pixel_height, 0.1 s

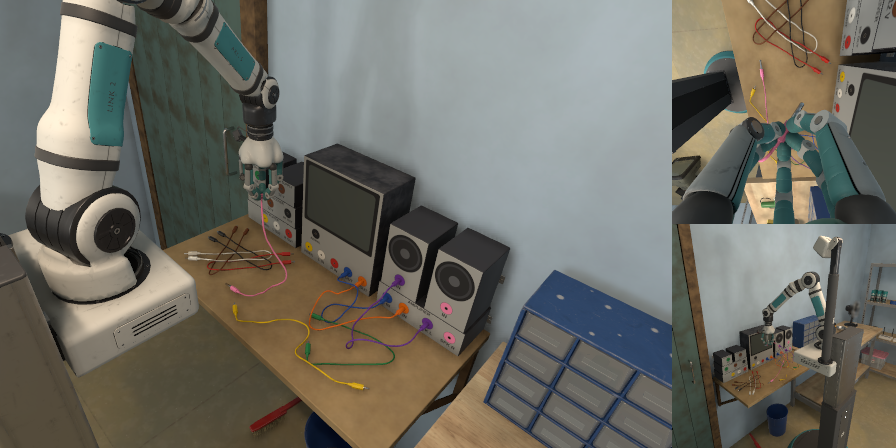R -147 541 944, 0 100 0, 98 0 -19, 7, tips 0 -11 146, 18 -6 145, 6 8 146, -9 12 145, -14 -5 145. Base. Camera 853, 4 55 83, 100 -7 0

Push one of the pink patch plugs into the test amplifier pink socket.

R263176352500525500502t499520487i480508487m483478479r513477482l524511482 B500500500
